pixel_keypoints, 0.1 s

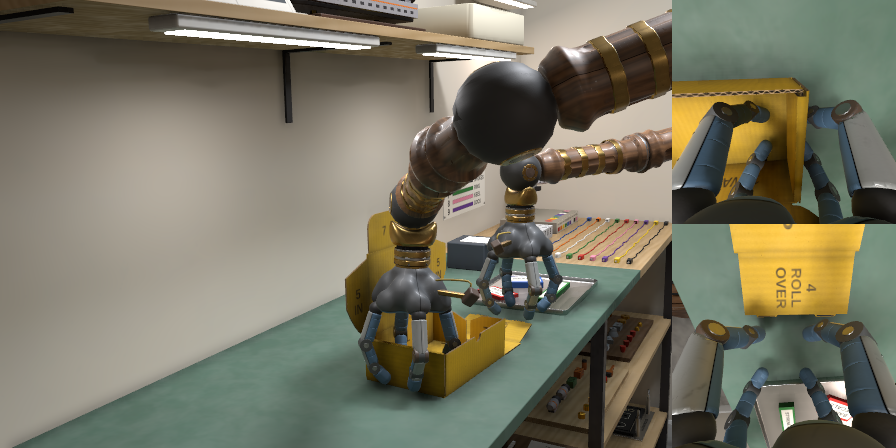R 386 170 1522, 3 99 16, -13 -16 98, 79, tips 0 -49 179, 49 0 179, 0 50 179, -49 0 179. L 121 247 1204, -2 99 10, 12 11 -99, 60, tips 0 40 179, 40 -2 179, 1 -39 179, -40 0 179. Base. Camera 472, -3 -99 -17

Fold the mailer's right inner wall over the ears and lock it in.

R681538500690632498671611502t500500500i500500500m500501500r500500500 L574618501578736499566713503t500499500i505497502m501496501r500500500 B500500500
